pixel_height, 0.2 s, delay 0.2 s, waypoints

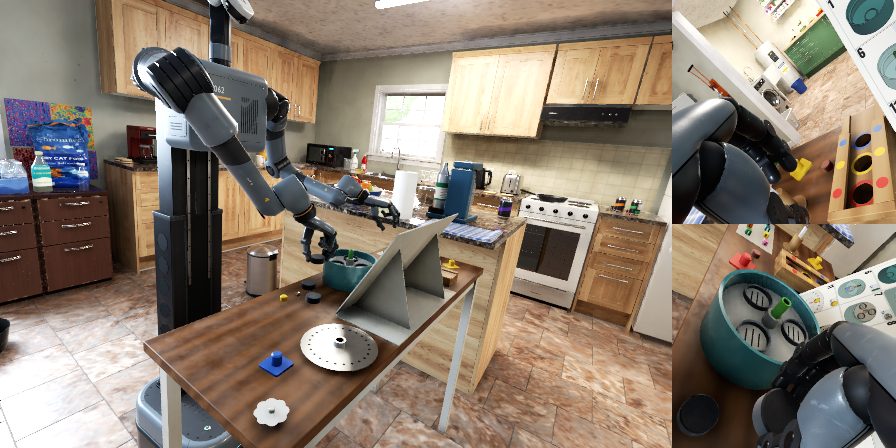R -24 328 920, 0 100 0, 85 0 53, 37, tips 17 20 124, 26 72 125, 6 73 125, -13 42 57. L 232 295 1251, 43 90 -2, -89 42 19, 29, tips 17 -24 124, 26 -70 125, 6 -69 124, -13 -40 67. Camera 451, 2 24 97, 100 -9 0

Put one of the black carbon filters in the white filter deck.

R347245143500472500485t501516497i499491498m500491497r500499501 L387224156500500500501t500500500i500499500m500500500r500500500
